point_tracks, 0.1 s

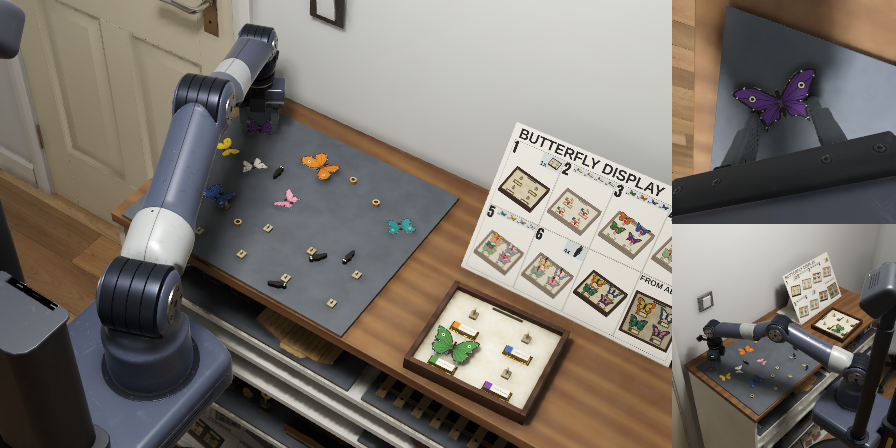R -167 -212 2168, -4 69 73, 100 3 3, 53. Base. Camera 1443, 3 -69 -72
0: (257.4, 82.2, 2.080)
1: (241.6, 125.2, 2.167)
2: (275.3, 126.1, 2.169)
base: (0.000, 0.000, 0.000)

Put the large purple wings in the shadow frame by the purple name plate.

0: (257.8, 81.9, 2.081)
1: (242.6, 125.0, 2.167)
2: (275.2, 125.9, 2.169)
